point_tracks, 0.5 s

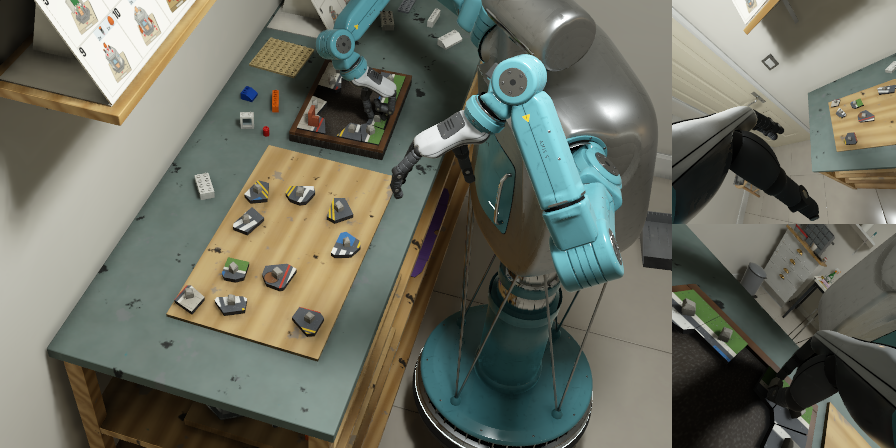R 100 -259 2279, -2 69 72, 98 16 -12, 6, tips 15 31 125, 16 60 125, 6 44 72. L 153 -67 1508, -2 69 72, 98 -14 16, 96, tips 15 12 123, 21 -106 124, 4 -106 125. Base. Camera 1509, 2 -70 -72
0: (379.9, 72.9, 2.192)
1: (371.7, 112.8, 2.281)
2: (382.7, 114.4, 2.278)
3: (0.015, 0.031, 0.125)
4: (0.016, 0.060, 0.125)
5: (0.006, 0.044, 0.072)
10: (440.0, 121.3, 1.421)
11: (468.2, 175.5, 1.517)
12: (396.9, 185.4, 1.498)
13: (0.015, 0.012, 0.123)
14: (0.021, -0.106, 0.124)
15: (0.004, -0.106, 0.125)
base: (0.000, 0.000, 0.000)

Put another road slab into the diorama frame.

0: (379.9, 72.9, 2.192)
1: (370.7, 112.6, 2.281)
2: (383.7, 114.5, 2.277)
3: (0.015, 0.028, 0.125)
4: (0.015, 0.064, 0.125)
5: (0.006, 0.044, 0.074)
